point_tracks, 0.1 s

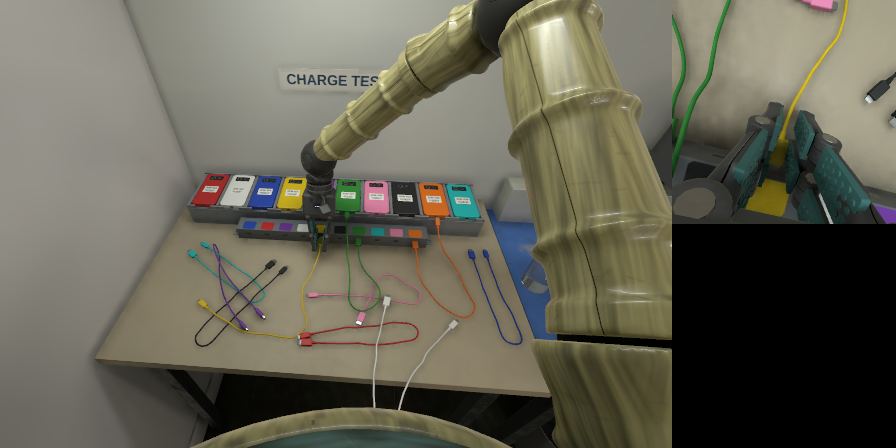R -43 47 880, -1 88 47, -100 -5 6, 14. Base. Camera 1496, 0 -71 -70
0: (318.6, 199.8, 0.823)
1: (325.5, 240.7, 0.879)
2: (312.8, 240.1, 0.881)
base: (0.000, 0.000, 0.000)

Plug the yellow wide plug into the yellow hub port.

0: (318.8, 197.1, 0.828)
1: (323.0, 237.6, 0.886)
2: (315.7, 237.2, 0.887)
